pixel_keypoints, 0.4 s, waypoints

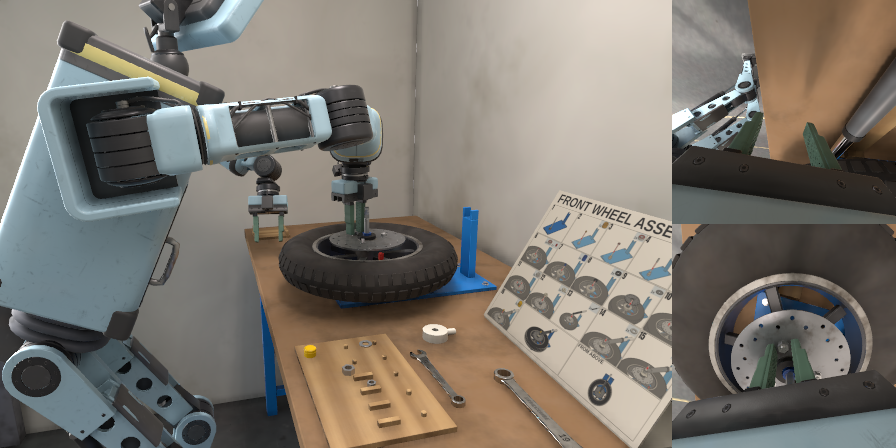R 46 10 1181, 1 97 24, 75 -17 64, 21. L -194 40 1401, 4 99 -17, 100 -3 7, 57. Base. Camera 449, -2 -97 -25

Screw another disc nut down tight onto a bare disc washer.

R518431500511506497525501502 L432459500 B500500500
